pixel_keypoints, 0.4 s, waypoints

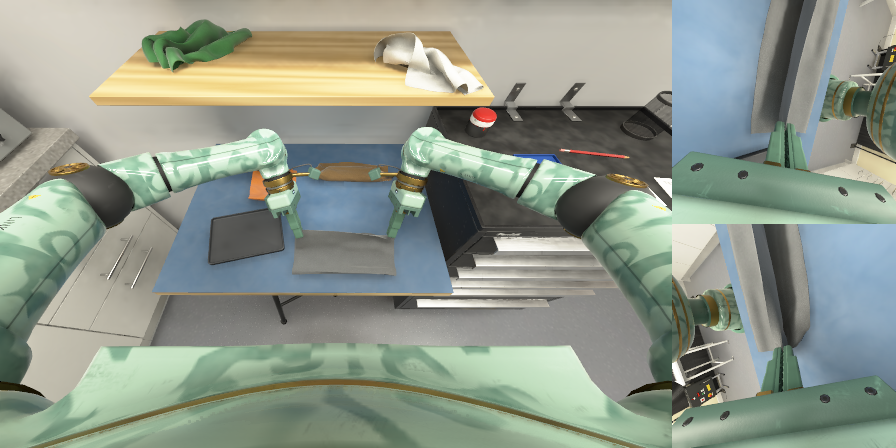R 145 20 581, -21 87 45, 0 -46 89, 2. L -97 21 581, 26 86 44, -1 45 -89, 2. Base. Head 0 58. Camera 1381, 0 -53 -85

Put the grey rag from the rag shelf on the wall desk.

R567446563553511553552507541 L448448562463512553464509541 B500500500
